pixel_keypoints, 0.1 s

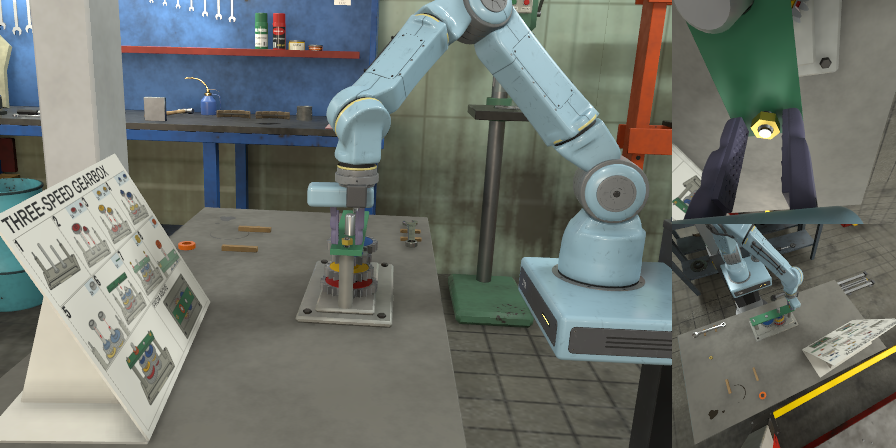R 31 21 1084, -2 96 26, 100 3 -1, 27. Base. Camera 448, 2 -96 -26

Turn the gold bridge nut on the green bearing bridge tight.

R519409505505518496530514514 B500500500
